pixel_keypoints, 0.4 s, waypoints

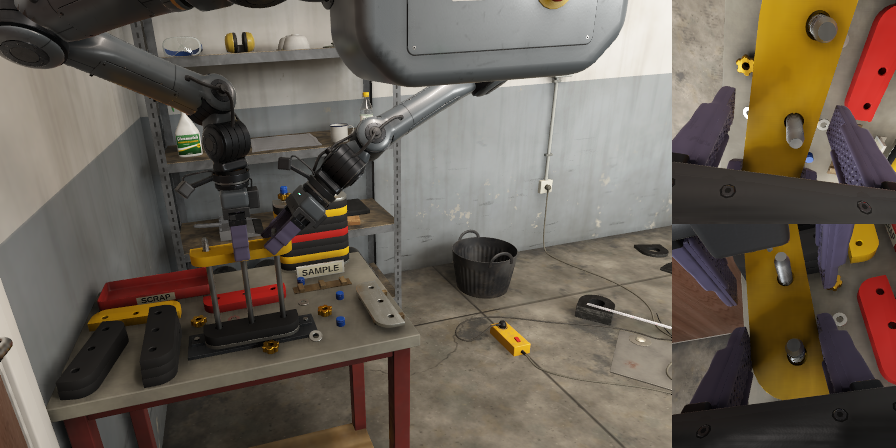R -130 33 928, -70 71 7, -25 -33 91, 53. L -189 43 916, 5 93 36, -25 -33 91, 76. Base. Camera 573, -5 -93 -36

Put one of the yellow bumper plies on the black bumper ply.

R474465501436538509433522498 L386422482391500483397524482 B500500500
